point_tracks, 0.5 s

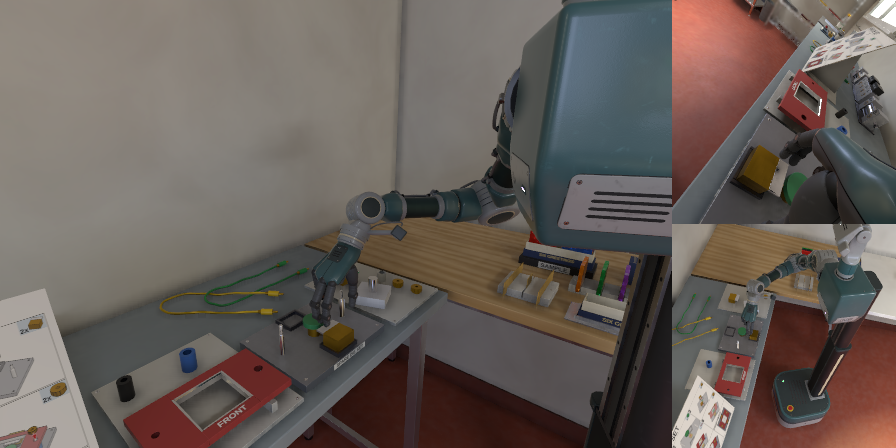R 5 181 764, 1 95 31, -67 23 -70, 73, tips 15 3 125, 23 91 126, 6 91 125, -10 40 62, -21 40 55. Base. Camera 477, -1 -95 -31
0: (337.1, 256.2, 0.728)
1: (351.7, 300.4, 0.797)
2: (322.1, 318.1, 0.732)
3: (0.015, 0.003, 0.125)
4: (0.023, 0.091, 0.126)
5: (0.006, 0.091, 0.125)
6: (-0.010, 0.040, 0.062)
7: (-0.021, 0.040, 0.055)
base: (0.000, 0.000, 0.000)

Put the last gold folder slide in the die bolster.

0: (340.1, 224.9, 0.867)
1: (352.5, 264.6, 0.938)
2: (327.5, 277.3, 0.870)
3: (0.015, 0.002, 0.124)
4: (0.023, 0.092, 0.126)
5: (0.006, 0.092, 0.125)
6: (-0.010, 0.040, 0.065)
7: (-0.022, 0.040, 0.058)
